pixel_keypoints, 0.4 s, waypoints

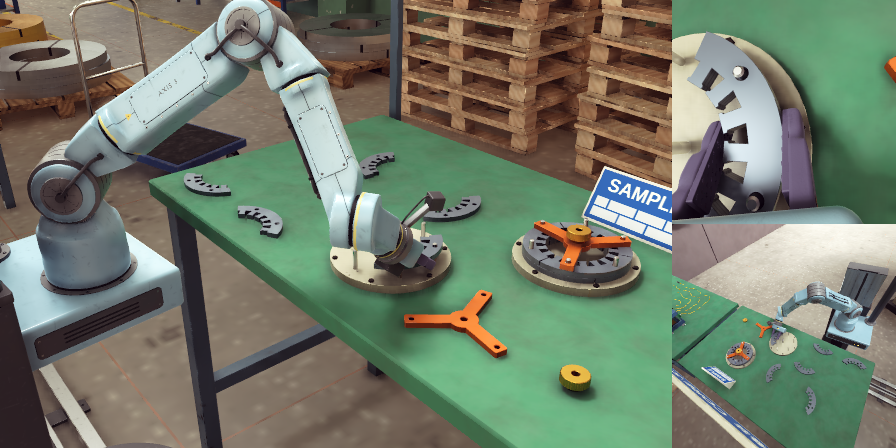R 148 63 1171, 62 35 71, 60 37 -71, 39. Base. Camera 636, -2 -89 -46

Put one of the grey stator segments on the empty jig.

R547528503578554499598572507 B500500500
